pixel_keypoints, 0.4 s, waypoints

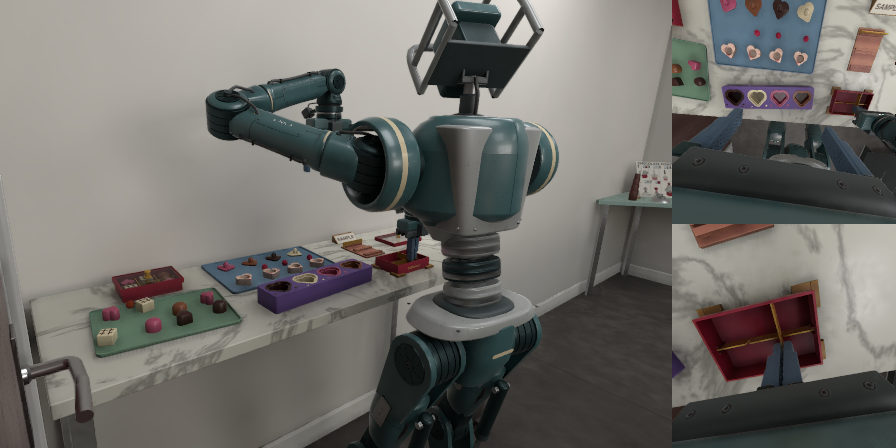R 235 100 1289, -3 97 25, 78 -13 61, 2. L -22 -150 1085, -3 97 25, 86 -10 50, 110. Base. Camera 1331, 3 -97 -25

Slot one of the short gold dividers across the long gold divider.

R576496503570554501576551505 L492342500 B500500500
